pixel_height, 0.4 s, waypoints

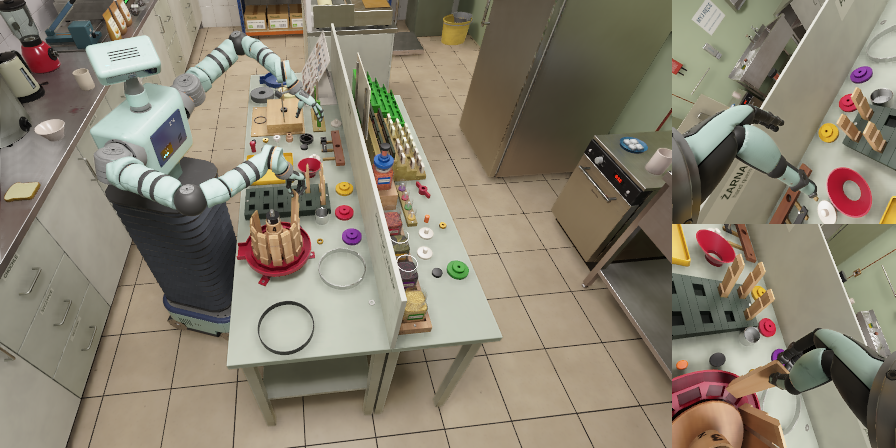R -145 964 1026, -8 98 -17, 81 16 56, 6, tips 13 29 104, 18 48 105, 3 48 105. L -109 878 1390, 0 100 0, -97 0 24, 81, tips 13 10 103, 18 -89 104, 3 -90 105. Base. Camera 1221, 0 74 67, 100 0 0

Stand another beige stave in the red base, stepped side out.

R295199245499497500494t502513496i499492497m500495498 L308116343500500500500 B500500500
